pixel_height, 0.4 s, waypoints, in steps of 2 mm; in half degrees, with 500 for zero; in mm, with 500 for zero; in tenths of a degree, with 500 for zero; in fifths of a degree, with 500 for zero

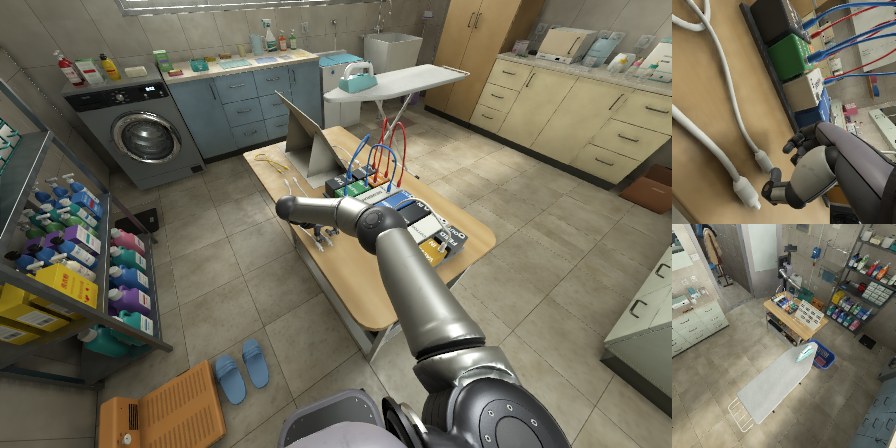R -23 589 468, 19 96 -20, 81 -4 59, 14, tips 14 20 91, 14 58 92, 6 37 62, -8 34 55. Base. Head -18 48. Camera 1375, 0 74 67, 100 0 0

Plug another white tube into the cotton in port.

R327240380500500500501t500501500i499500500m500500500r500500500 B500500500 E499500
